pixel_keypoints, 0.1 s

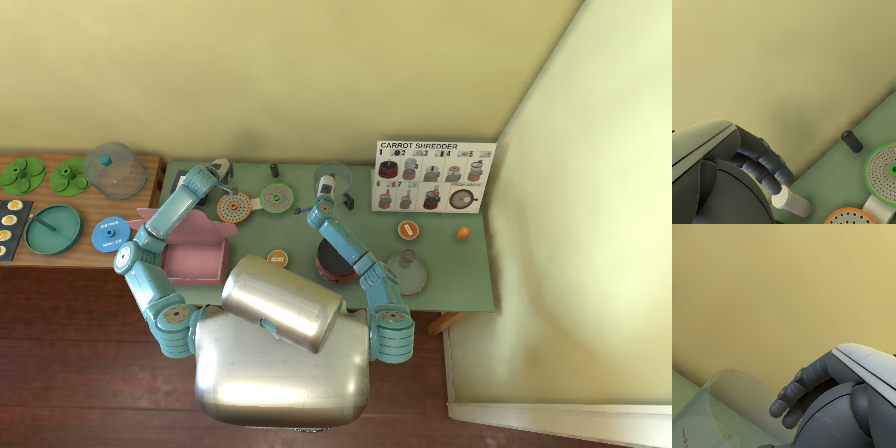R -30 -130 1493, 8 0 100, 19 -98 -1, 26, tips 15 26 125, 21 67 126, 4 67 125. L -351 -133 1325, 0 40 92, -3 92 -40, 50, tips 15 -14 124, 21 -79 125, 4 -79 125. Base. Camera 1468, 0 -40 -92

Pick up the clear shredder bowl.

R487443503t500500500i500500500m500500500 L382408500390454499393422502t500500500i500500500m500500500 B500500500
